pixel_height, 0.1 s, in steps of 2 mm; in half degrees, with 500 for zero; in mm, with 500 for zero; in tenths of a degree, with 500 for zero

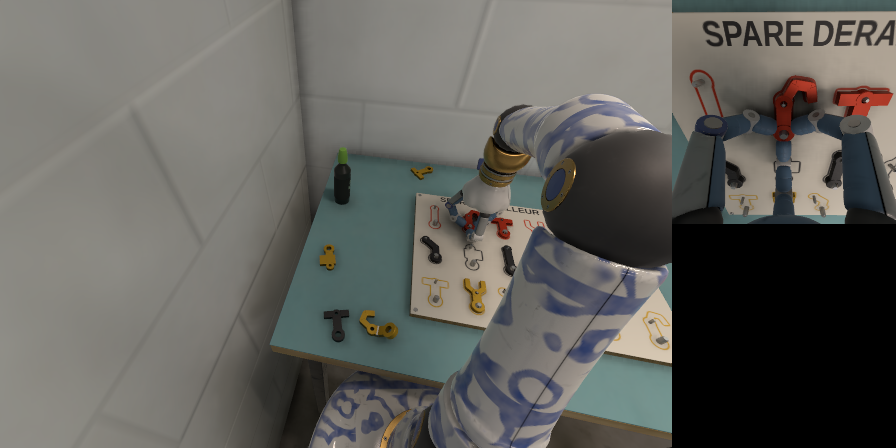R 298 515 449, -1 100 0, 74 0 -67, 17, tips 0 -17 131, 15 8 131, -14 8 131. Base. Camera 1509, 0 74 67, 100 0 0

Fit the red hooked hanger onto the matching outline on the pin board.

R467229497500500500485t500504498i494495496m506496496 B500500500
